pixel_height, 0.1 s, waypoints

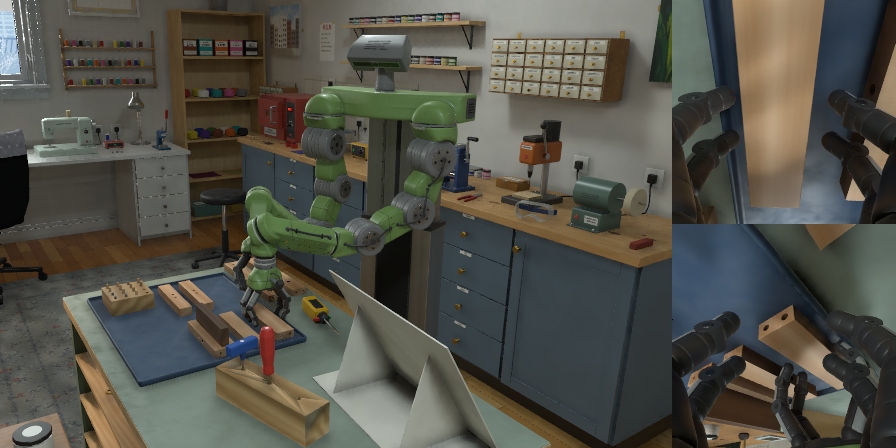R -223 675 1670, 0 91 -41, 100 -3 -7, 61, tips 19 -39 147, 18 39 147, -18 39 147, -18 -39 146. L -183 719 1552, 0 100 0, -83 0 -56, 66, tips 18 39 146, 18 -43 146, -18 -43 147, -18 39 146. Base. Camera 747, 0 28 96, 100 -2 0

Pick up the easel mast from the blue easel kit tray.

R255285072500500500499i500500500m500500500r500500501 L265316027499499500501i500500501m500503500r500500500 B500500500
